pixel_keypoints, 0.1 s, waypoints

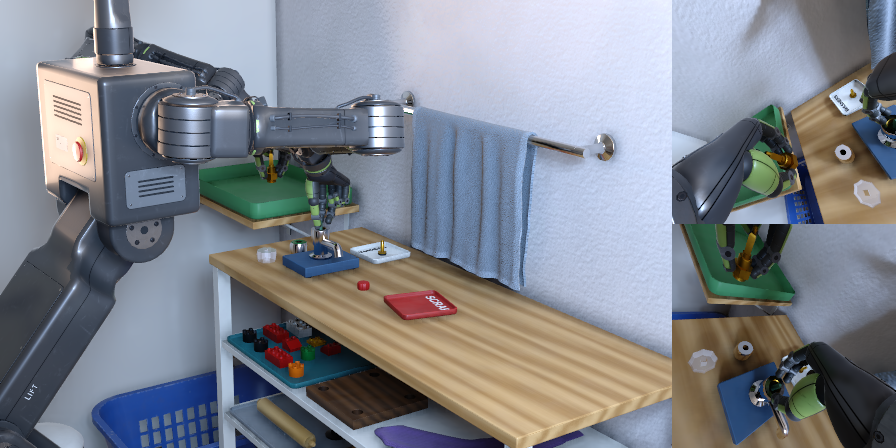R -30 -9 2116, -1 96 27, 37 -25 89, 22, tips 15 29 124, 24 65 125, 6 65 125, -10 41 66, -22 39 60. L -142 -114 2233, 0 96 28, -75 18 -63, 20, tips 15 -29 124, 24 -64 125, 6 -64 125, -10 -43 56, -22 -42 51. Base. Camera 681, 0 -96 -28

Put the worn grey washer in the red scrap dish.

R485412500480500499488491502t500500500i500499500m500500500l500500500 L434341500430422502439419498t502481494i498508497m500510496r500500500l501501500 B500500500
